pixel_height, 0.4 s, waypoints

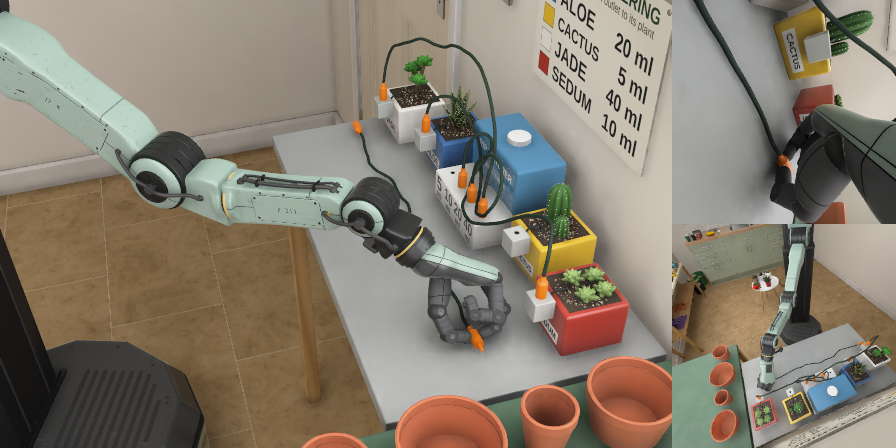R 165 903 868, 16 79 -59, 97 0 26, 2, tips 22 41 128, 24 71 130, 8 53 82, -13 49 73. Camera 907, -3 61 79, 100 5 0

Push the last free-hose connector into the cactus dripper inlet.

R477333023500500500498t501505498i501495498m500500495r500502495
